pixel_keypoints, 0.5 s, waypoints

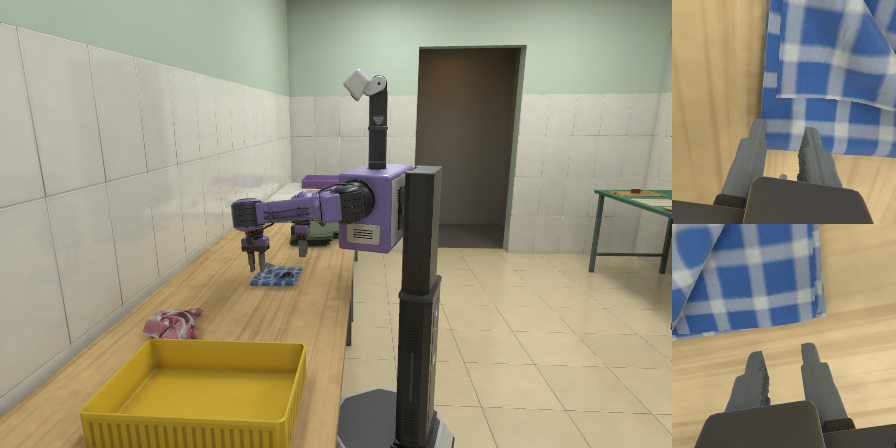R -134 117 1759, 1 97 24, 7 -24 97, 29. L -300 169 1646, 4 97 24, 98 0 -19, 28. Base. Camera 616, -1 -97 -24

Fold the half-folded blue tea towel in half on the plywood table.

R462506470462552471464546472 L418520492424569486417563501 B500500500
